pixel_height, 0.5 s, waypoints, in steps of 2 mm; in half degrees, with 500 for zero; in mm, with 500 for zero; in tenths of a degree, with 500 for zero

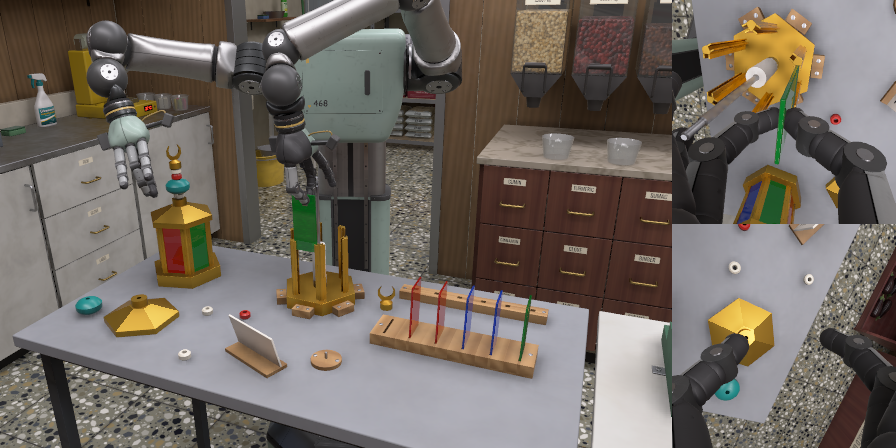R -383 353 1139, 32 90 -29, 13 -35 -93, 53, tips 0 -36 145, 23 103 129, 0 35 147, -23 103 129. L -69 385 1165, 16 98 10, -42 16 -90, 0, tips 0 7 144, 23 -78 145, 0 -8 146, -23 -78 144. Base. Camera 1489, -1 36 93, 100 2 0

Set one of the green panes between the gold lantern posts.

R148188567500500500501t500500500i500500500m500500500r500500500 L307235509500500500501t500481488i500500500m500531480r500500500 B500500500
